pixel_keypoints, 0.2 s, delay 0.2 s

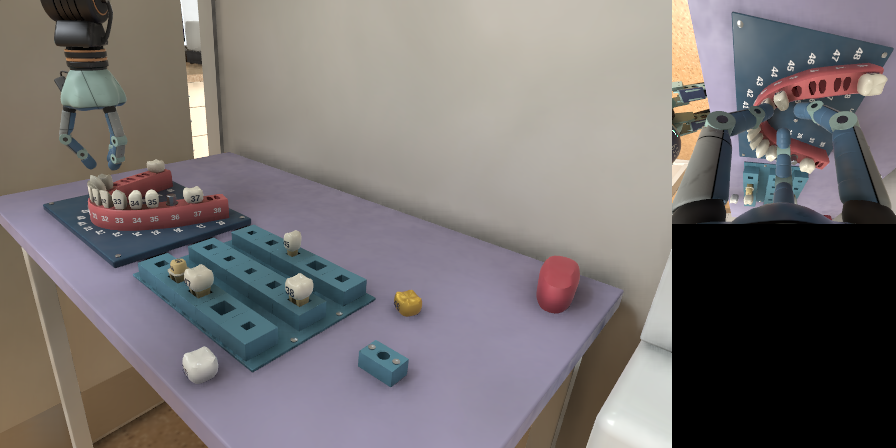R -396 -111 807, -2 91 41, 90 -16 41, 29, tips 0 -23 147, 20 10 147, -19 11 146. Base. Camera 335, 4 -92 -40

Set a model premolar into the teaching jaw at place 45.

R289289447284405442317398458t500500500i500501500m500500500 B500500500
